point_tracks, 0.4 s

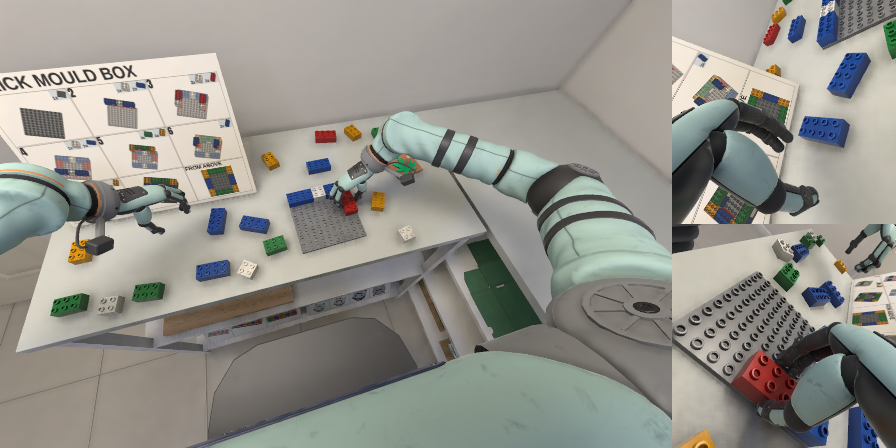R 30 -58 615, -5 52 85, -96 21 -19, 26, tips 12 20 104, 20 58 105, 5 59 104. L -335 -11 498, -4 48 87, -50 75 -44, 46, tips 13 -10 104, 20 -69 105, 6 -69 106. Base. Head -15 53. Camera 529, 4 -49 -87
0: (352.1, 165.9, 0.512)
1: (355.5, 198.4, 0.619)
2: (338.3, 202.0, 0.610)
3: (0.012, 0.020, 0.104)
4: (0.020, 0.058, 0.105)
5: (0.005, 0.059, 0.104)
10: (130.2, 180.2, 0.393)
11: (157.6, 230.1, 0.483)
12: (183.5, 206.1, 0.512)
13: (0.013, -0.010, 0.104)
14: (0.020, -0.069, 0.105)
15: (0.006, -0.069, 0.106)
base: (0.000, 0.000, 0.000)
head: (-0.270, 0.919)

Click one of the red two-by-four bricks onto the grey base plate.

0: (352.3, 164.5, 0.510)
1: (356.6, 197.2, 0.617)
2: (337.8, 201.2, 0.608)
3: (0.012, 0.017, 0.104)
4: (0.020, 0.060, 0.105)
5: (0.005, 0.062, 0.104)
10: (130.7, 179.4, 0.393)
11: (157.9, 229.4, 0.483)
12: (183.9, 205.4, 0.513)
13: (0.012, -0.009, 0.104)
15: (0.005, -0.069, 0.105)
